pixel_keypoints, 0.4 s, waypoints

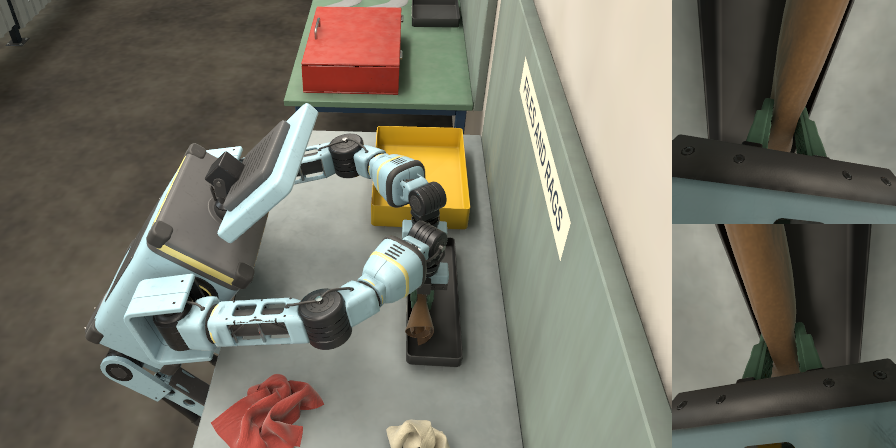R 210 195 1627, 2 76 64, 100 4 -9, 25. L 226 97 1744, 2 76 65, -100 -5 8, 25. Base. Camera 1276, -3 -76 -65

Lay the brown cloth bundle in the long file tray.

R596571505584622505599624505 L595509505583559504598560505 B500500500
